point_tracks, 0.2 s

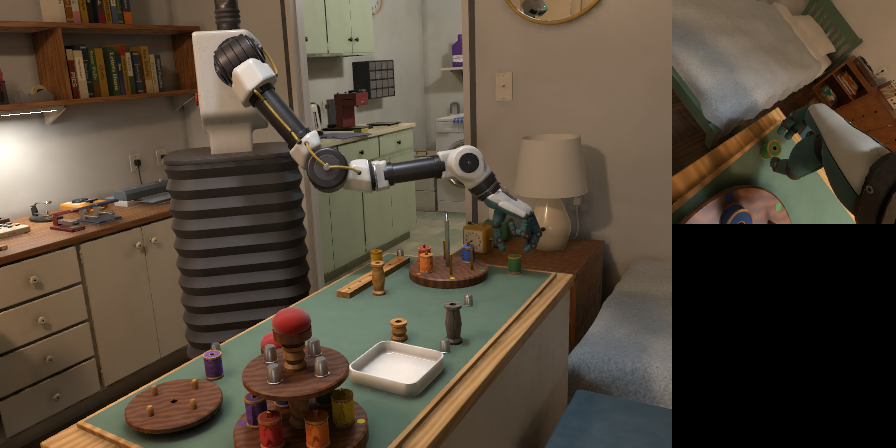R 404 49 1389, 7 97 24, 98 -2 -21, 37, tips 15 21 125, 24 73 125, 6 73 126, -10 40 66, -21 39 60. Base. Camera 479, -7 -97 -24
0: (513.6, 192.5, 1.360)
1: (500.5, 244.7, 1.395)
2: (526.7, 244.4, 1.383)
3: (0.015, 0.021, 0.125)
4: (0.024, 0.073, 0.125)
5: (0.006, 0.073, 0.126)
6: (-0.010, 0.040, 0.066)
7: (-0.021, 0.039, 0.060)
base: (0.000, 0.000, 0.000)

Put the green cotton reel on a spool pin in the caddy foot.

0: (513.5, 201.7, 1.366)
1: (501.9, 253.3, 1.401)
2: (525.2, 253.1, 1.390)
3: (0.015, 0.027, 0.125)
4: (0.023, 0.068, 0.125)
5: (0.006, 0.067, 0.126)
